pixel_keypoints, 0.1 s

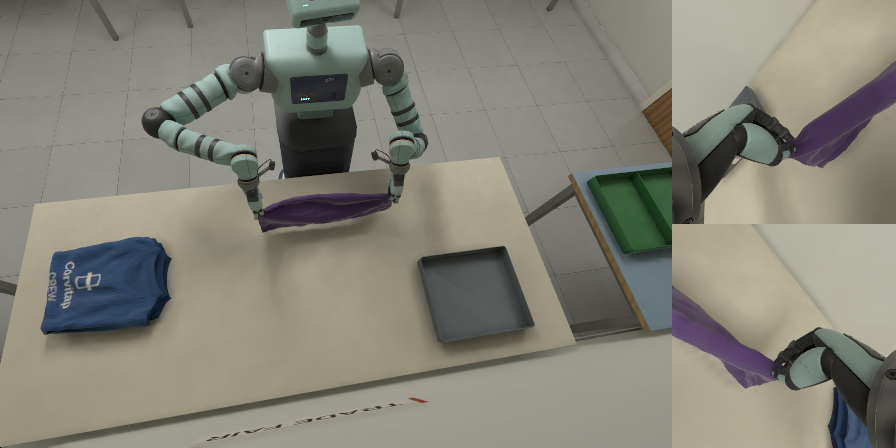R -256 -49 1124, -8 27 96, 15 96 -26, 0, tips 14 36 103, 19 48 105, 3 49 104. L 190 -102 1178, -8 27 96, -15 -96 26, 0, tips 14 -36 103, 18 -48 105, 4 -48 104. Base. Camera 1202, 6 -40 -92

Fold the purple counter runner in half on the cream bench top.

R418463507423476507424484507t500516493i498489495m501495498 L562440507552455506553462507t501484493i499513495m500504498 B500500500
